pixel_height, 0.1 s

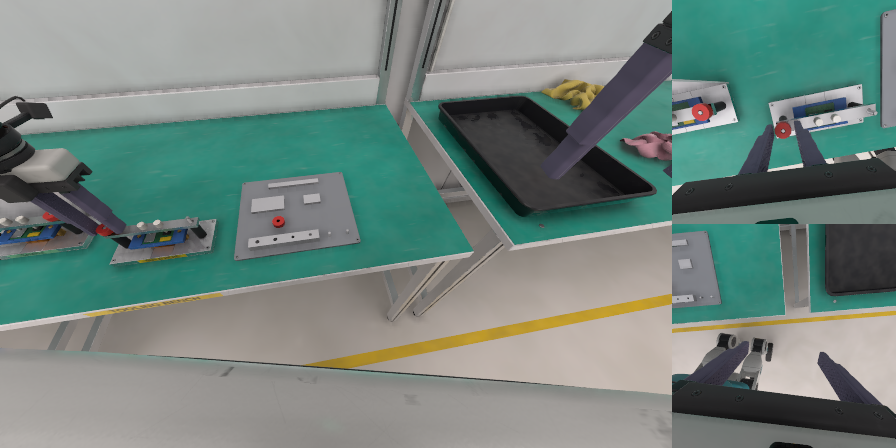R 317 163 198, 0 100 0, 100 0 -6, 128. L -470 371 263, 0 100 -1, 99 0 11, 38. Base. Camera 449, 0 81 59, 100 0 0

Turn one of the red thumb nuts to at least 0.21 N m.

R621166285 L103226079500445500505 B500500500
